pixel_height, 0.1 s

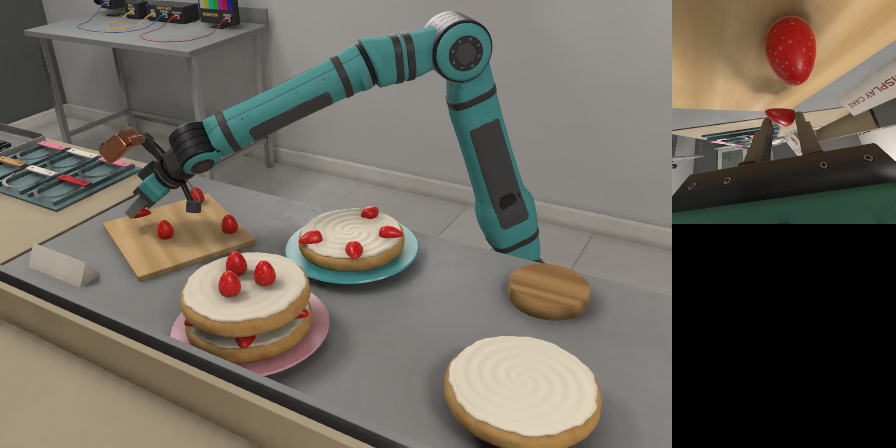R -457 636 1287, -70 67 24, -32 0 -95, 31. Camera 699, -2 48 88, 100 5 0

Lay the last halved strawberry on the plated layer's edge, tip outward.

R136206064500500500498
